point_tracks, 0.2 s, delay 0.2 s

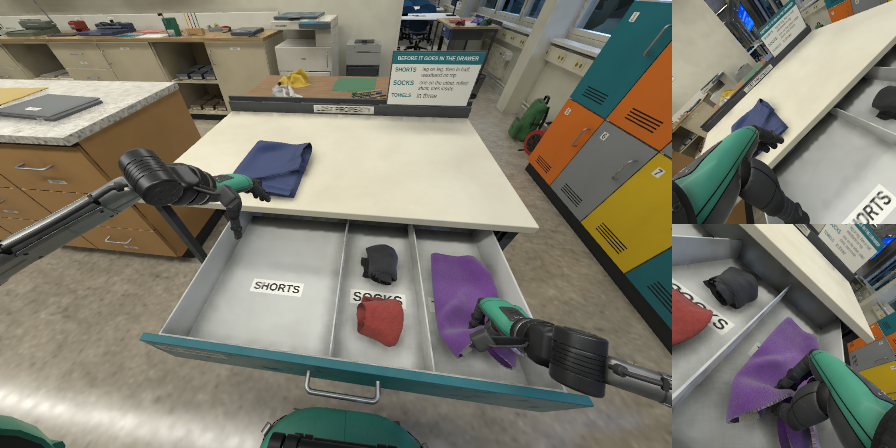R 316 238 502, 2 71 71, 13 -70 70, 6, tips 14 29 125, 22 50 126, 5 51 125, -12 46 121, -28 88 110. L -194 -22 519, 6 61 79, -34 76 -56, 96, tips 15 11 123, 21 -105 125, 4 -104 125, -12 -105 122, -28 -100 105. Base. Head 6 36. Camera 1231, -2 -68 -73
0: (502.7, 305.0, 0.418)
1: (477.7, 335.3, 0.493)
2: (474.0, 323.1, 0.512)
3: (0.014, 0.029, 0.125)
4: (0.022, 0.050, 0.126)
5: (0.005, 0.051, 0.125)
6: (-0.012, 0.046, 0.121)
7: (-0.028, 0.088, 0.110)
10: (228.8, 173.0, 0.424)
11: (236.8, 233.3, 0.487)
12: (264.2, 196.3, 0.551)
13: (0.015, 0.011, 0.123)
14: (0.021, -0.105, 0.125)
15: (0.004, -0.104, 0.125)
16: (-0.012, -0.105, 0.122)
17: (-0.028, -0.100, 0.105)
base: (0.000, 0.000, 0.000)
head: (0.099, 0.620)

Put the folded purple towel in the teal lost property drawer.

0: (498.7, 312.0, 0.427)
1: (475.2, 342.0, 0.500)
2: (472.3, 332.9, 0.515)
3: (0.020, 0.069, 0.106)
4: (0.018, 0.027, 0.114)
5: (0.005, 0.042, 0.120)
6: (-0.011, 0.044, 0.120)
7: (-0.028, 0.089, 0.110)
10: (228.8, 173.0, 0.424)
11: (236.8, 233.3, 0.487)
12: (264.3, 196.3, 0.552)
14: (0.021, -0.105, 0.124)
15: (0.004, -0.105, 0.125)
17: (-0.028, -0.103, 0.103)
head: (0.097, 0.621)
